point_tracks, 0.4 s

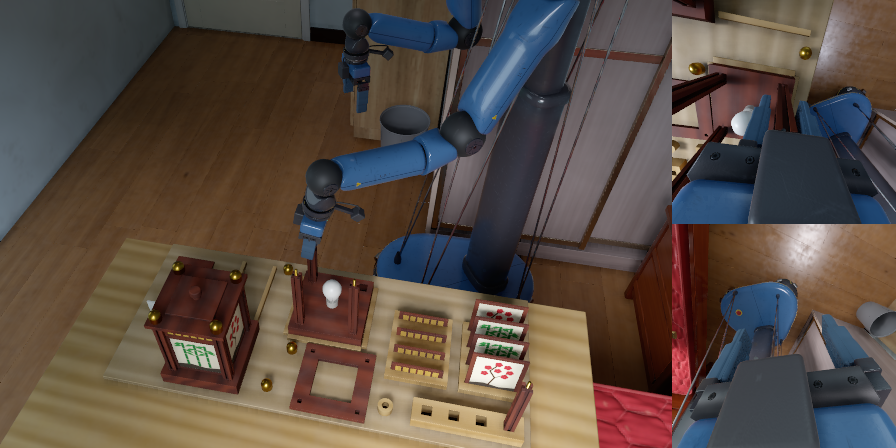R 53 -357 1663, 0 69 72, -34 -68 65, 94. L -60 52 1351, -16 65 74, 22 -71 67, 34. Base. Camera 1940, 0 -69 -72
0: (355.1, 59.0, 1.576)
1: (361.3, 108.1, 1.626)
2: (346.9, 86.2, 1.700)
10: (316.2, 210.8, 1.262)
11: (312.0, 237.2, 1.369)
12: (306.1, 254.5, 1.332)
base: (0.000, 0.000, 0.000)

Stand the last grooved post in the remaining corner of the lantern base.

0: (355.3, 59.0, 1.576)
1: (361.4, 108.0, 1.626)
2: (347.0, 86.1, 1.700)
10: (315.9, 200.3, 1.239)
11: (311.6, 228.0, 1.346)
12: (305.6, 245.3, 1.310)
